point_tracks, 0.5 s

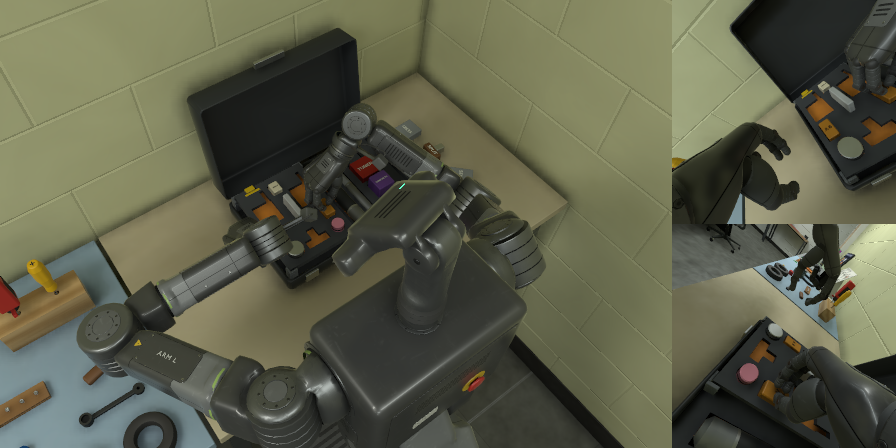R -26 -51 1461, 0 57 82, -81 48 -33, 5, tips 15 37 123, 23 57 124, 6 57 124, -10 40 66, -21 39 59. L -170 63 1314, 0 57 82, 59 66 -46, 38, tips 15 -20 124, 24 -73 125, 7 -73 125, -10 -40 65, -21 -39 60. Base. Camera 1268, 0 -57 -82
0: (323.5, 168.6, 1.363)
1: (328.4, 199.0, 1.465)
2: (319.9, 203.9, 1.457)
3: (0.015, 0.037, 0.123)
4: (0.023, 0.057, 0.124)
5: (0.006, 0.057, 0.124)
6: (-0.010, 0.040, 0.066)
7: (-0.021, 0.039, 0.059)
10: (248.3, 220.3, 1.216)
11: (262.1, 262.1, 1.301)
12: (247.5, 243.3, 1.328)
13: (0.015, -0.020, 0.124)
14: (0.024, -0.073, 0.125)
15: (0.007, -0.073, 0.125)
16: (-0.010, -0.040, 0.065)
17: (-0.021, -0.039, 0.060)
base: (0.000, 0.000, 0.000)

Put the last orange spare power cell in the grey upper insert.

0: (323.6, 172.3, 1.373)
1: (327.8, 202.8, 1.474)
2: (320.9, 206.7, 1.468)
3: (0.015, 0.040, 0.123)
4: (0.023, 0.056, 0.125)
5: (0.006, 0.056, 0.124)
6: (-0.010, 0.040, 0.062)
7: (-0.020, 0.040, 0.056)
10: (248.4, 220.4, 1.215)
11: (262.1, 262.1, 1.301)
12: (247.6, 243.5, 1.327)
15: (0.007, -0.072, 0.125)
16: (-0.010, -0.040, 0.066)
17: (-0.021, -0.039, 0.059)
